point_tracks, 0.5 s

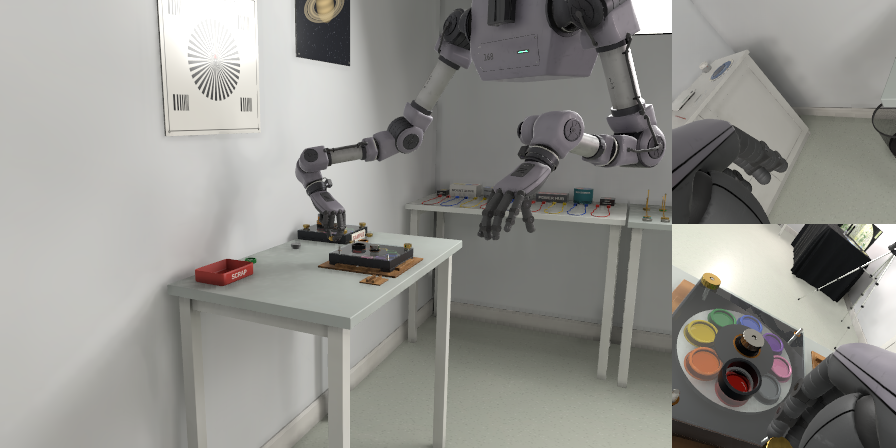R -8 35 1698, -1 98 19, 69 14 -71, 16, tips 15 31 124, 22 61 126, 5 63 125, -12 42 56, -28 40 51. L 344 11 1106, 0 98 18, 90 -8 43, 96, tips 15 12 123, 26 -105 124, 5 -107 125, -16 -106 122, -40 -102 103. Base. Camera 434, 0 -98 -19
0: (332.8, 195.7, 1.676)
1: (328.5, 233.6, 1.711)
2: (336.5, 235.4, 1.686)
3: (0.015, 0.031, 0.124)
4: (0.022, 0.061, 0.126)
5: (0.005, 0.063, 0.125)
6: (-0.012, 0.042, 0.056)
7: (-0.028, 0.040, 0.051)
10: (510.7, 168.5, 1.084)
11: (529.2, 226.1, 1.131)
12: (484.7, 231.2, 1.081)
13: (0.015, 0.012, 0.123)
14: (0.026, -0.105, 0.124)
15: (0.005, -0.107, 0.125)
16: (-0.016, -0.106, 0.122)
17: (-0.040, -0.102, 0.103)
base: (0.000, 0.000, 0.000)

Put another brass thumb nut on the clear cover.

0: (333.2, 197.8, 1.637)
1: (330.1, 237.1, 1.664)
2: (336.5, 237.7, 1.656)
3: (0.016, 0.046, 0.120)
4: (0.021, 0.054, 0.123)
5: (0.005, 0.054, 0.123)
6: (-0.011, 0.041, 0.056)
7: (-0.027, 0.039, 0.052)
10: (510.9, 168.5, 1.084)
11: (529.3, 226.1, 1.131)
12: (484.7, 231.2, 1.081)
